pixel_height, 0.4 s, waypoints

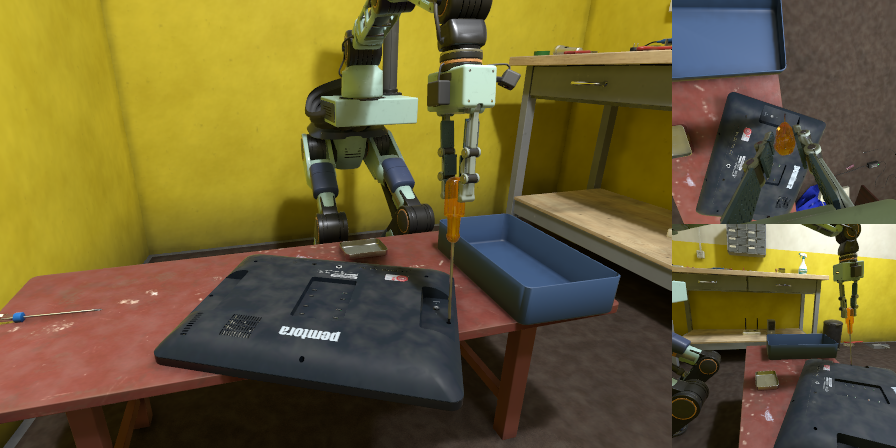R 196 184 648, 2 99 -16, 37 -15 -92, 32. Camera 443, 0 36 93, 100 1 0

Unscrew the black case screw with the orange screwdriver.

R452187256500424512468
